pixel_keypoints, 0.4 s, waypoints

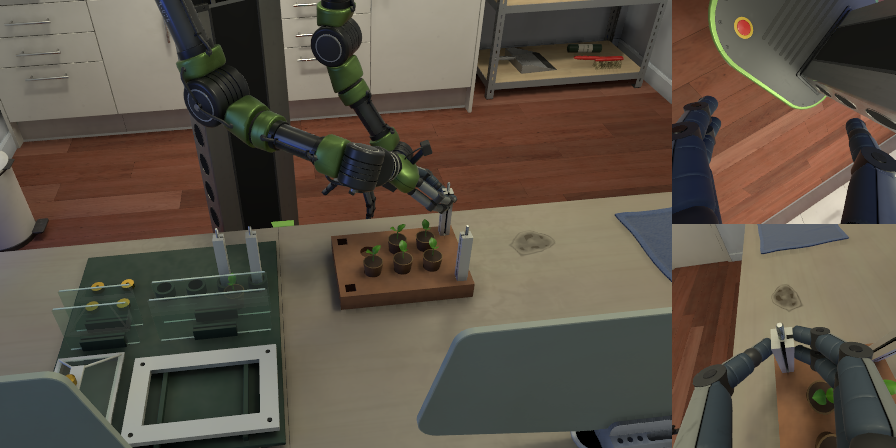R 225 -56 1260, 82 41 39, 6 62 -78, 16, tips 0 -17 144, 12 15 145, -12 16 146. L 36 -61 1787, -29 65 70, -87 -48 9, 126, tips 0 75 145, 12 -74 147, -12 -74 147. Base. Camera 1640, -3 -78 -63

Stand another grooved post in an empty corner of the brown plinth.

R562420501605449505609469497t500494500i500506500m500507500 L524424500490450500533485500 B500500500
